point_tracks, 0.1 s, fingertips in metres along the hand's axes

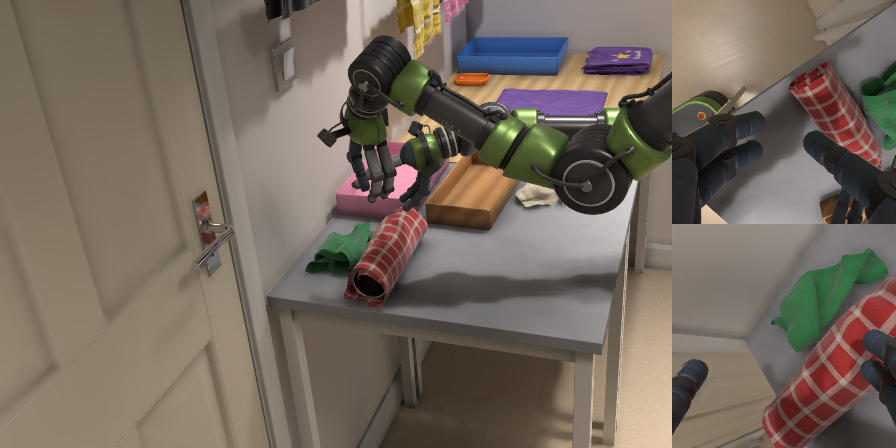R 92 -61 1559, -62 58 53, 76 25 60, 110, tips 0 -64 145, 12 63 147, -12 63 147. L 59 -62 1373, 12 88 46, -46 -37 81, 27, tips 0 23 145, 12 -22 147, -12 -22 147. Base. Camera 849, -11 -88 -47
0: (425.7, 151.4, 1.495)
1: (358.3, 181.4, 1.519)
2: (407.2, 200.1, 1.598)
3 thumb: (0.000, -0.064, 0.145)
4 index: (0.012, 0.063, 0.147)
5 middle: (-0.012, 0.063, 0.147)
10: (362.8, 119.8, 1.318)
11: (363.3, 181.9, 1.393)
12: (377.2, 191.2, 1.354)
13 thumb: (0.000, 0.023, 0.145)
14 index: (0.012, -0.022, 0.147)
15 middle: (-0.012, -0.022, 0.147)
base: (0.000, 0.000, 0.000)

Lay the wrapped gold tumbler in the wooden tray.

0: (426.4, 151.8, 1.502)
1: (360.1, 183.3, 1.527)
2: (411.9, 207.1, 1.593)
10: (362.8, 119.8, 1.318)
11: (363.2, 181.9, 1.393)
12: (377.3, 191.2, 1.354)
13 thumb: (0.000, 0.024, 0.145)
14 index: (0.012, -0.022, 0.146)
